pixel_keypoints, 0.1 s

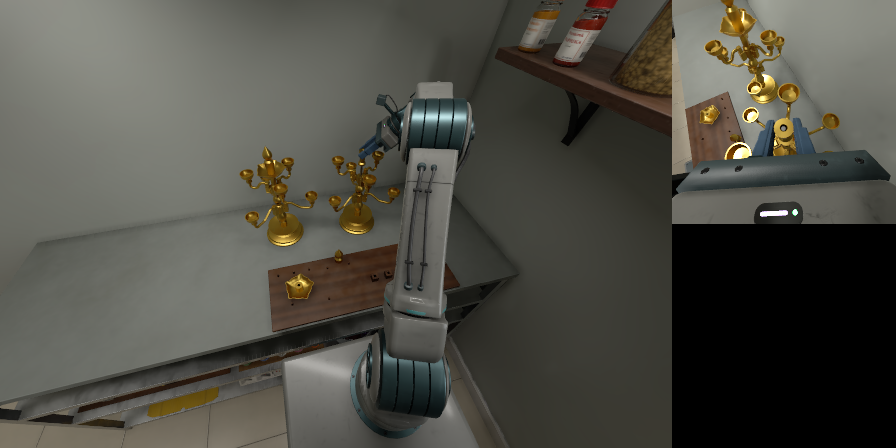R 89 -235 808, -68 41 61, 14 -74 66, 25. Base. Camera 784, 0 -66 -75

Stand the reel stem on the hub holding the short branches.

R554371531524407539525402519 B500500500
